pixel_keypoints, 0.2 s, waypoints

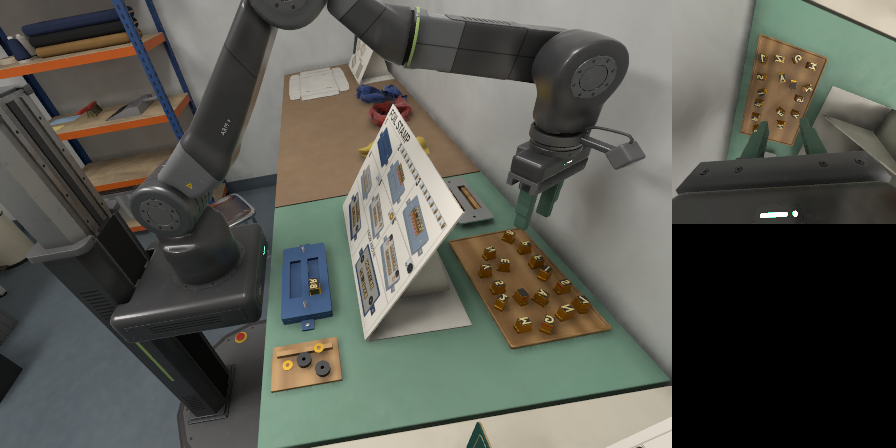R 323 -15 538, 13 77 62, -86 40 -31, 44. Base. Camera 541, -14 -77 -62

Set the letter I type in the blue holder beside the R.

R723438571715513562692537560 B500500500
